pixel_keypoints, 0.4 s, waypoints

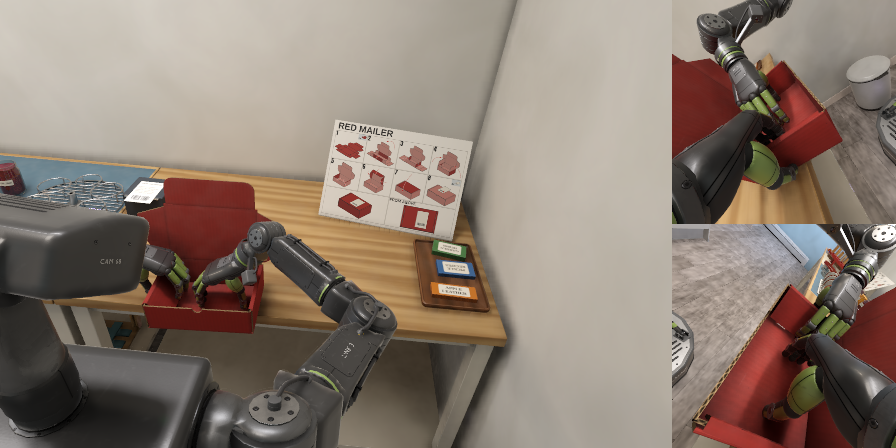R -268 185 1015, -9 81 58, -100 -9 -3, 81, tips 16 -3 124, 21 94 126, 4 93 125, -13 95 122, -27 95 107. L -397 163 1012, 9 82 57, -100 6 6, 38, tips 15 -22 124, 21 -74 125, 4 -76 124, -12 -73 121, -28 -74 109. Base. Camera 1587, 7 -82 -57

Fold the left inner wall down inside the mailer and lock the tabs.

R385566509407625508367620507t499503500i500500500m500500500r500500500l500502500 L316545503320603502338603505t501489499i500509499m500503500r500501500l500502500 B500500500
